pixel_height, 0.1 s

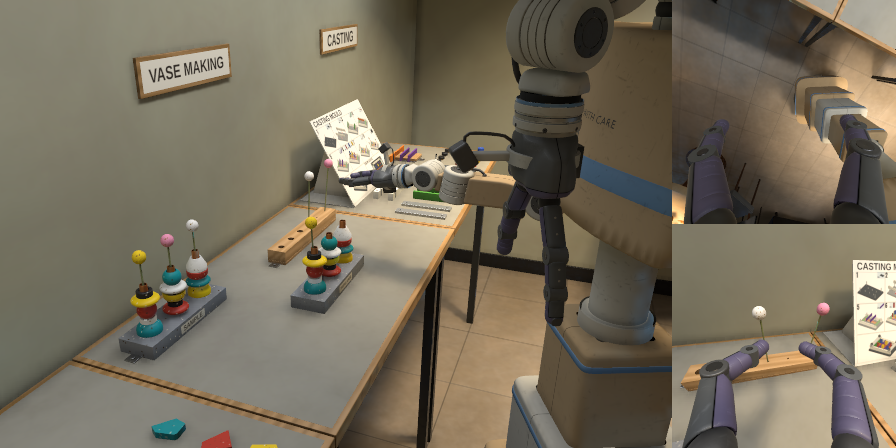R 33 461 1455, -80 20 57, 58 1 81, 34, tips 0 -26 146, 0 25 147. L 193 269 528, 0 100 0, -3 0 100, 126, tips 0 75 146, 0 -74 147. Base. Camera 640, 0 38 93, 100 1 0

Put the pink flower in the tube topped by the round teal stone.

R345172177501513499501t500500500i500501500 L526272371500500500500 B500500500
